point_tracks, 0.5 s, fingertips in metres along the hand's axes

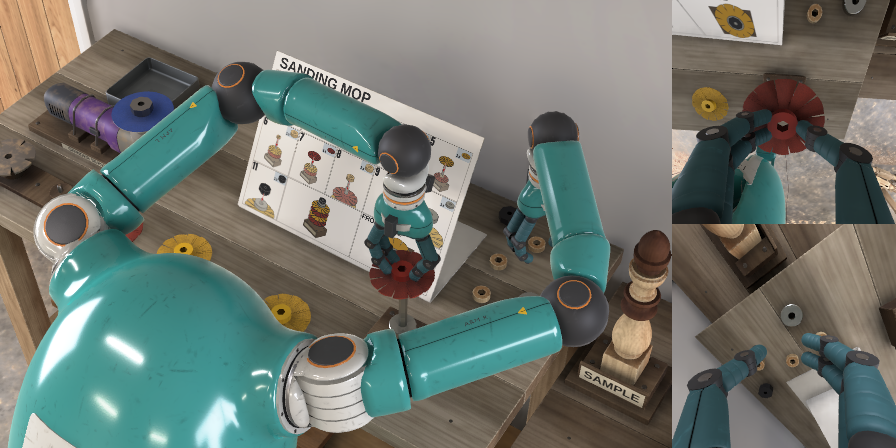R 331 34 1816, 4 70 71, -91 33 -27, 38, tips 0 -28 145, 12 27 147, -12 27 146. L 101 64 1692, 3 70 71, 83 38 -41, 25, tips 0 22 146, 12 -21 147, -12 -21 147. Base. Camera 1468, -3 -69 -72
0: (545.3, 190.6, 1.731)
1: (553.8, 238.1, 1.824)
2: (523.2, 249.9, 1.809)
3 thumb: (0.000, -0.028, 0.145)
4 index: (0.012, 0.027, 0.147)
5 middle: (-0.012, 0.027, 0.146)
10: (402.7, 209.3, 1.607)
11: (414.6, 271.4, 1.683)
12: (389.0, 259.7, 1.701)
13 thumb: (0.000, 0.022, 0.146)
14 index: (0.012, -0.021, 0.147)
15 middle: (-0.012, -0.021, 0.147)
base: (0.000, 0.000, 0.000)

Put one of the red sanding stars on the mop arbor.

0: (545.3, 190.6, 1.731)
1: (553.7, 238.1, 1.824)
2: (523.3, 249.9, 1.809)
5 middle: (-0.012, 0.026, 0.146)
10: (404.2, 225.2, 1.633)
11: (411.8, 283.4, 1.713)
12: (394.9, 275.5, 1.725)
13 thumb: (0.000, 0.008, 0.141)
14 index: (0.012, -0.009, 0.143)
15 middle: (-0.012, -0.010, 0.144)
